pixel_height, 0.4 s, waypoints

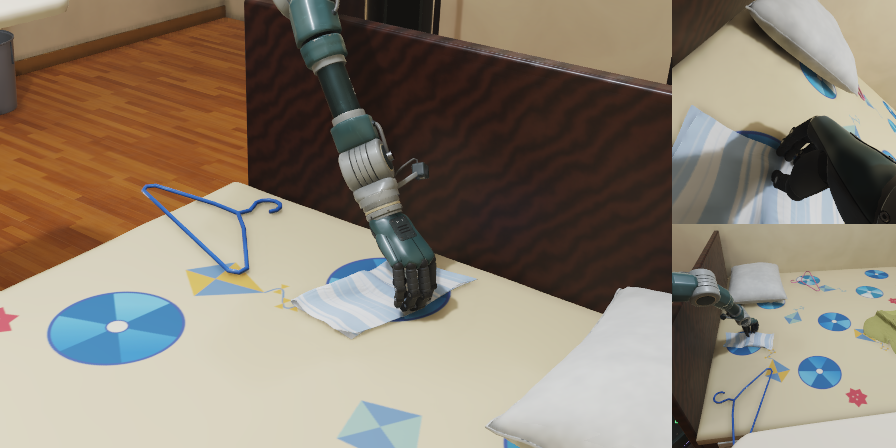R 137 790 1294, 0 100 -2, 61 -2 -80, 20, tips 14 29 124, 21 64 125, 4 65 125, -12 62 122, -28 64 110. Camera 805, 1 46 89, 100 -2 0

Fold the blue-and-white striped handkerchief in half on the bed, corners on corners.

R410296013501500499489t502508499i500497499m500499500r500498500l500498500
